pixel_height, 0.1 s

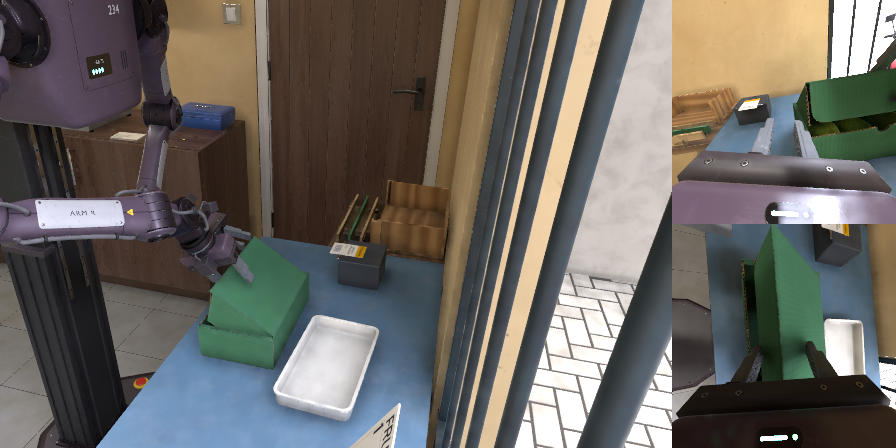R -198 628 933, 44 85 28, 89 -39 -21, 61. L -214 647 1137, 95 9 -29, -30 23 -93, 28. Base. Camera 767, 2 46 89, 100 -4 0

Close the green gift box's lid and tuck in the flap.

R233287116501500501499 L246234126516507495500 B500500500
